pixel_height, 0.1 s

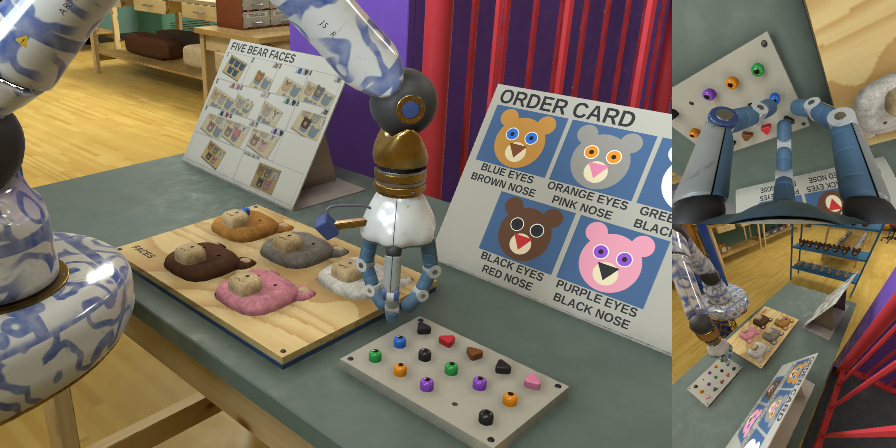R 74 421 758, 0 100 0, 20 0 98, 19, tips 0 -18 146, 15 8 146, -15 9 147. Base. Camera 488, 0 38 92, 100 0 0

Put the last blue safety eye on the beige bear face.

R400308065500496499501t500500500i500500500m500500500 B500500500
